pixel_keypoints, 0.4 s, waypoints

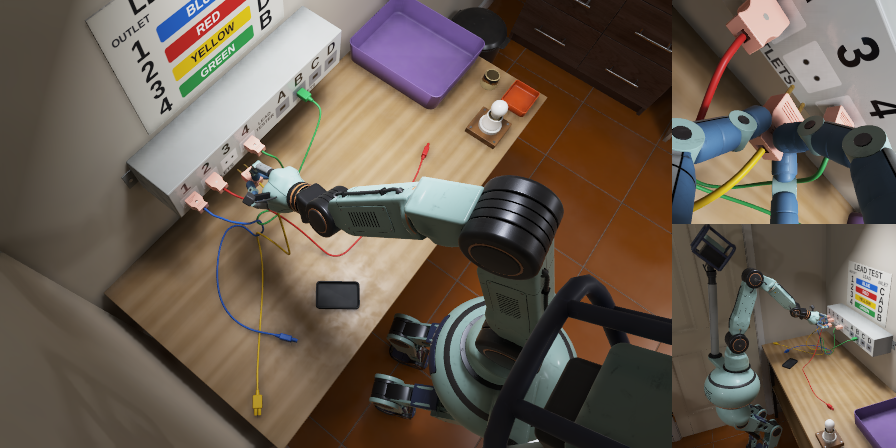R -173 -100 1041, -66 -31 68, 42 -91 0, 10, tips 0 -18 146, 1 1 138, -17 10 146. Base. Camera 1978, 4 -39 -92

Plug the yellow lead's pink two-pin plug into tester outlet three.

R451449501416433501420421501t500515493i500500500m513481490
